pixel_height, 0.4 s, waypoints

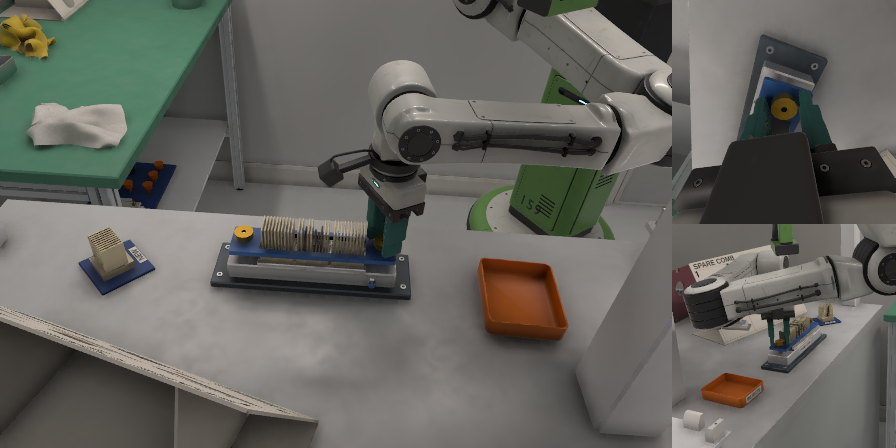R 93 526 590, 0 100 0, 45 0 -89, 33. Base. Camera 608, 3 65 76, 100 -4 0

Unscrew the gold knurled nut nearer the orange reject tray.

R383238081500500500467
